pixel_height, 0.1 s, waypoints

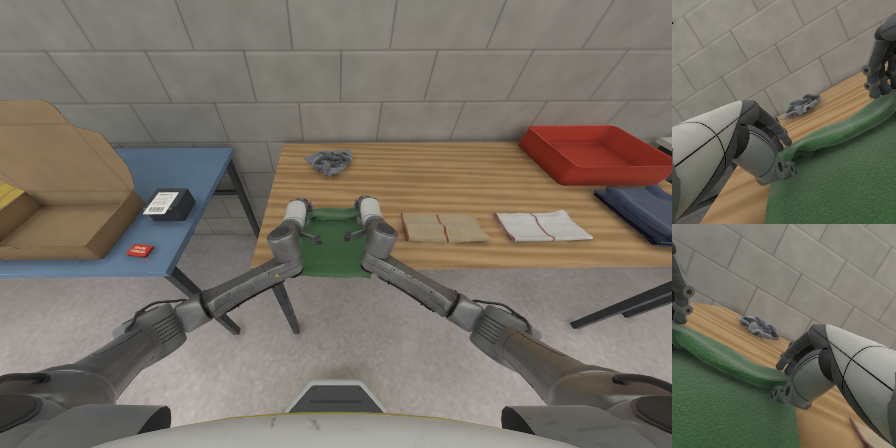R 83 591 571, -14 82 55, 4 -55 84, 26, tips 15 30 134, 25 71 136, 6 72 135, -11 72 131. L -101 592 558, 13 83 54, 5 54 -84, 26, tips 15 -30 134, 25 -72 135, 6 -72 135, -12 -72 132. Base. Head 0 49. Camera 623, 0 75 66, 100 0 0

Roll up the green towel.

R358212031500500500490t501506500i500494500m500496500r500495500 L307215031501500500490t501494500i500505500m500505500r500506500 B500501500 E496499
